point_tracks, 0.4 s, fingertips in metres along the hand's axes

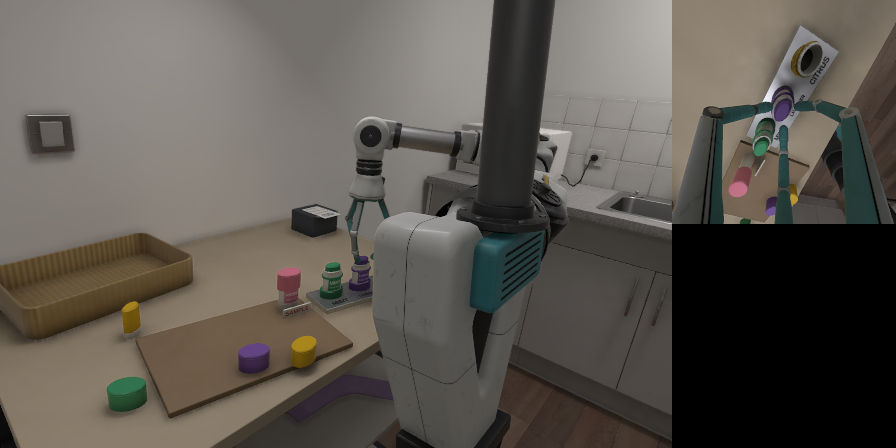R 66 76 1025, -5 95 30, 55 28 -79, 38, tips 0 -26 199, 22 12 199, -22 12 199. Camera 497, 6 -95 -32
0: (365.2, 206.8, 0.989)
1: (354.7, 250.1, 1.048)
2: (369.0, 258.1, 1.002)
3 thumb: (0.000, -0.026, 0.199)
4 index: (0.022, 0.012, 0.199)
5 middle: (-0.022, 0.012, 0.199)

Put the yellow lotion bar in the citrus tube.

0: (337.2, 194.3, 0.943)
1: (326.8, 240.5, 1.000)
2: (342.9, 247.9, 0.958)
